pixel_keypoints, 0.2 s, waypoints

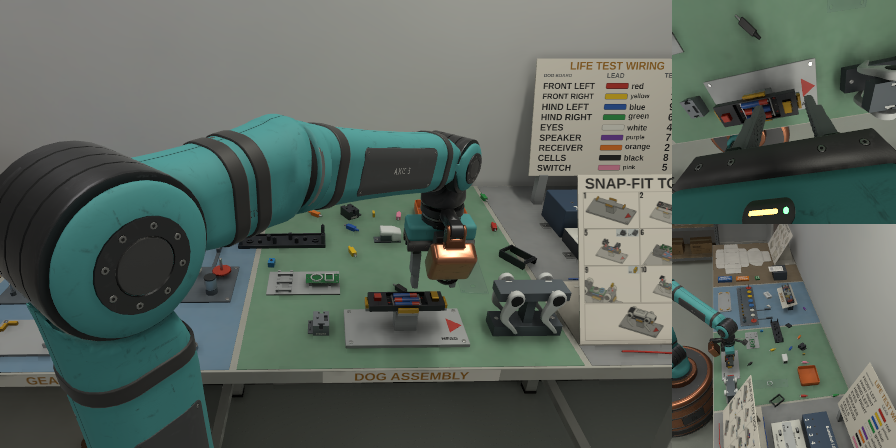R 172 98 881, -1 88 48, 100 -2 4, 55. Camera 616, 0 -87 -48

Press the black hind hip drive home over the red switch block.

R571438619550529595580514628
